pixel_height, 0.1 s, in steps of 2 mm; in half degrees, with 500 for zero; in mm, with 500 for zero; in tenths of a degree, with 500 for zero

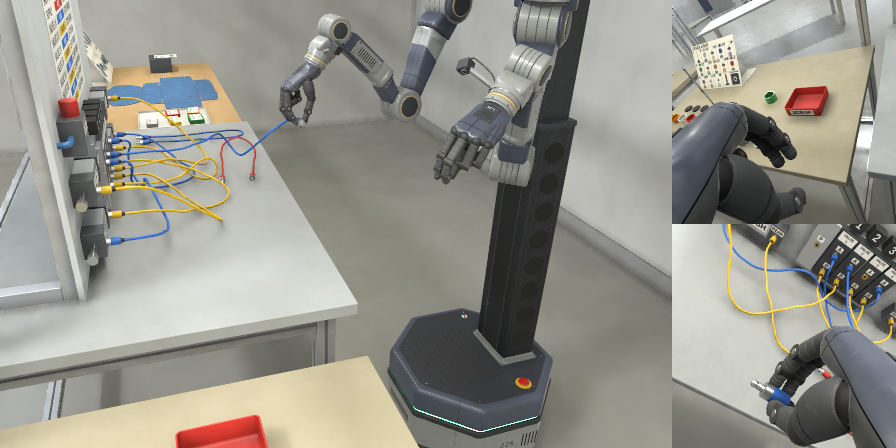R -88 436 1463, 9 99 -10, -96 6 -28, 9, tips 16 37 123, 23 61 125, 7 61 125, -10 43 56, -22 42 51. L 203 390 980, -33 94 -2, 55 21 81, 27, tips 15 -26 124, 23 -68 125, 6 -68 126, -10 -41 66, -22 -39 60. Base. Camera 1492, 0 45 89, 100 -1 0

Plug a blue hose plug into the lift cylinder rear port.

R299117529500501499491t503521491i498489496m499490495r500500500l501499500 L448172551
